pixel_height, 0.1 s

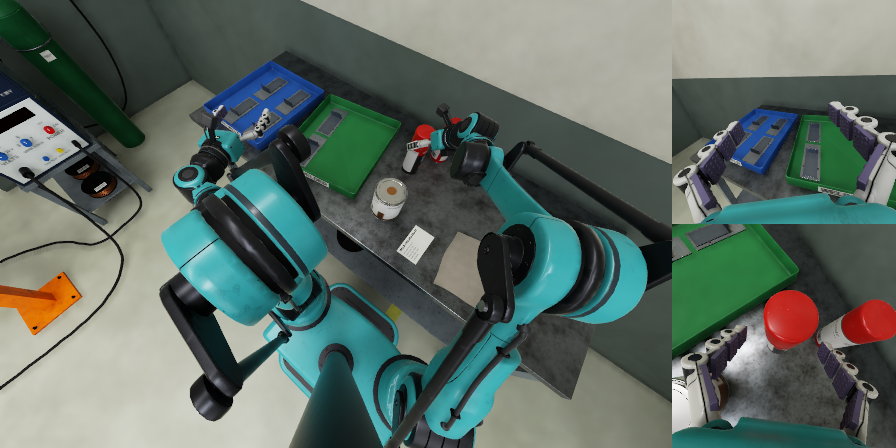R 302 621 586, -11 80 59, 98 0 19, 102. L -238 447 539, 24 7 97, 97 -11 -23, 116. Camera 786, 0 91 42, 100 0 0

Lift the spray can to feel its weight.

R418145127500500500500 L245109339500500500500
